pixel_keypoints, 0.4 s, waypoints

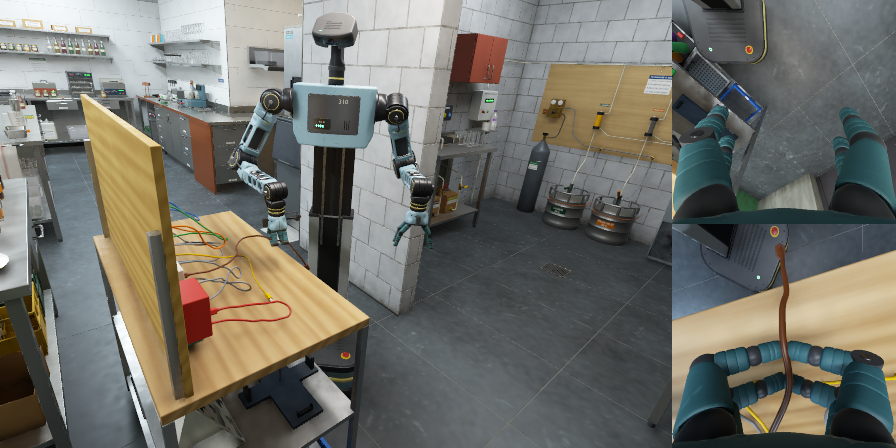R -219 87 1366, -3 92 40, 38 38 -84, 0, tips 19 -7 108, 19 8 107, -19 4 109, -19 -5 109. L 293 70 1387, -5 92 39, 100 8 -5, 112, tips 19 66 131, 19 -66 131, -19 -66 131, -19 66 131. Base. Camera 1540, 5 -92 -39

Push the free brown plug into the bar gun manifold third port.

R435496472438539473436543471t500514487i500479479m500479477r500520478 L580482500t500500500r500500500 B500500500
